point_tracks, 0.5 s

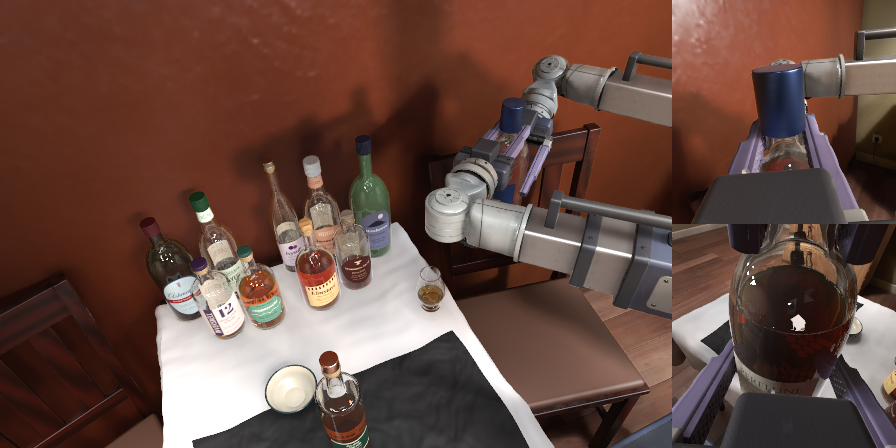R 300 -74 843, -46 87 -20, -81 -32 50, 71. L 294 -157 780, 58 -61 54, 80 32 -50, 31. Camera 922, -13 -73 -67
0: (526.1, 127.0, 0.867)
1: (526.4, 188.8, 0.820)
2: (476.8, 175.1, 0.866)
10: (481.3, 168.0, 0.715)
11: (526.0, 132.5, 0.768)
12: (495.6, 125.8, 0.793)

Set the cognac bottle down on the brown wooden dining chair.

0: (526.4, 127.2, 0.867)
1: (523.8, 188.3, 0.823)
2: (479.6, 176.0, 0.863)
10: (481.1, 168.2, 0.715)
11: (531.2, 133.9, 0.763)
12: (490.6, 124.9, 0.798)
